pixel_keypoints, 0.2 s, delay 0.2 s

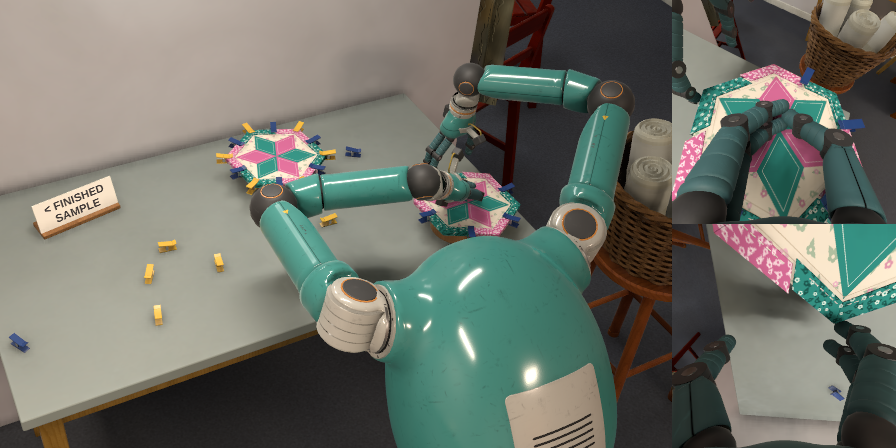R 265 -152 2151, -10 68 73, -79 39 -47, 105, tips 0 -64 146, 12 62 147, -12 53 147. L 295 -72 2022, 53 5 85, 79 35 -51, 0, tips 0 6 144, 12 -2 146, -12 -3 146. Base. Camera 2182, 5 -74 -67

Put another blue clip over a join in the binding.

R620334498626382495594404501t500514500i500488500m500489500 L605444490634456489626450490t500499499i500501500m500500500
